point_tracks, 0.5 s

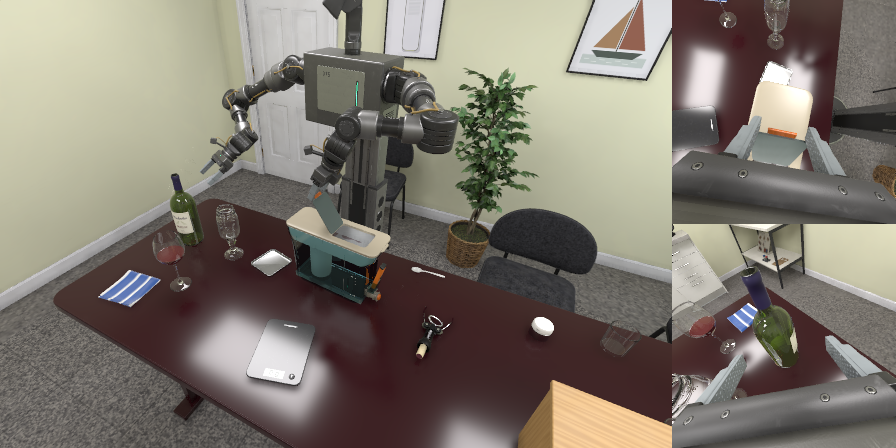R -559 -206 1484, -70 71 -3, -53 -49 69, 110. L -64 -109 1167, -38 61 70, 52 -48 70, 62. Base. Camera 1722, 2 -82 -57
0: (225.5, 155.9, 1.488)
1: (210.0, 181.6, 1.439)
2: (201.8, 169.7, 1.529)
10: (329.1, 165.3, 1.083)
11: (322.9, 186.1, 1.195)
12: (309.4, 196.2, 1.138)
base: (0.000, 0.000, 0.000)

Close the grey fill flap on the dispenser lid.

10: (329.1, 165.4, 1.083)
11: (321.0, 187.6, 1.187)
12: (311.4, 194.7, 1.146)
